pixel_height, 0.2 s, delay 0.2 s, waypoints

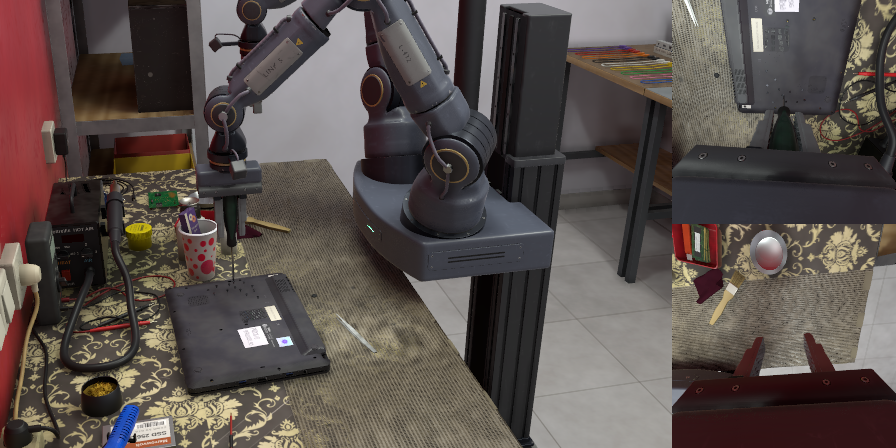R -186 514 1838, 0 100 0, -24 0 97, 50. L -185 600 1318, 0 100 0, -97 0 -24, 26. Base. Camera 747, 0 41 91, 100 -1 0

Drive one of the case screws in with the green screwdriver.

R255104232500500500500 L236218150500501499474 B499500500
